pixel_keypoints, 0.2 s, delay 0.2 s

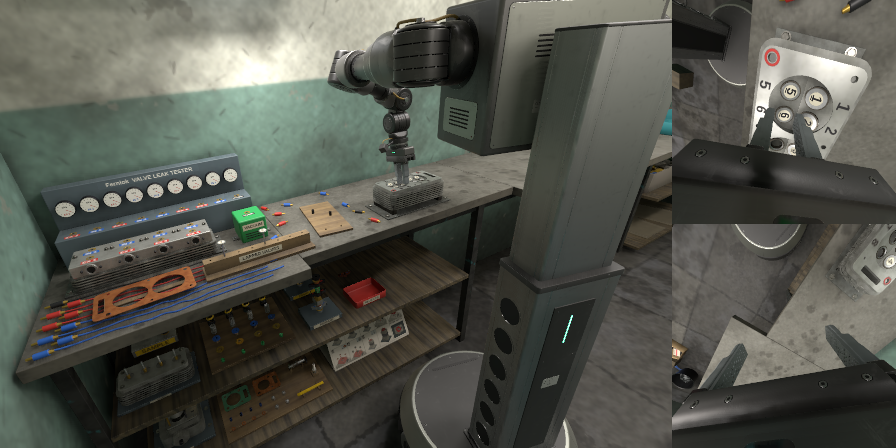R 588 -376 1184, 6 89 45, -97 -6 25, 110. L 246 -160 1237, 16 95 28, -46 -18 87, 27. Base. Camera 1341, -6 -89 -45

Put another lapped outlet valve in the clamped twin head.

R670285500 L562383499 B500500500
